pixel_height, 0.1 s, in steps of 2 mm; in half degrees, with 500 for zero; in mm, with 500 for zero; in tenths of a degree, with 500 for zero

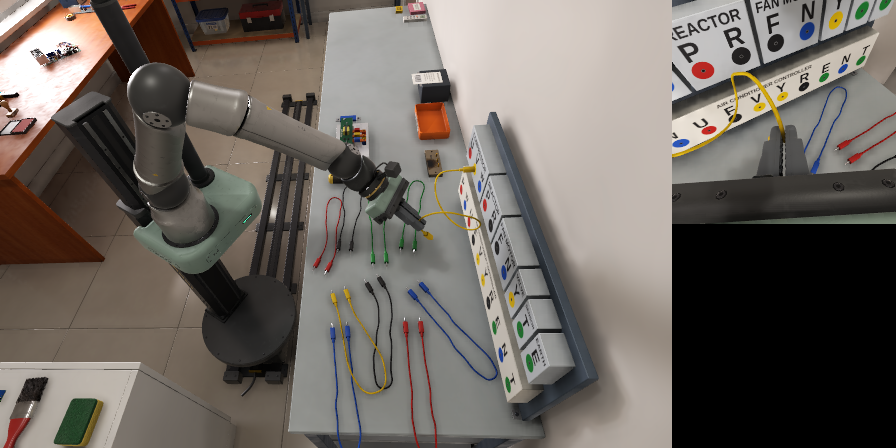R 121 673 513, 71 61 -36, -45 0 -89, 3. Base. Camera 1710, -8 79 61, 99 10 0

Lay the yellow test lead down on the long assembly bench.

R428242504498507498497 B500500500
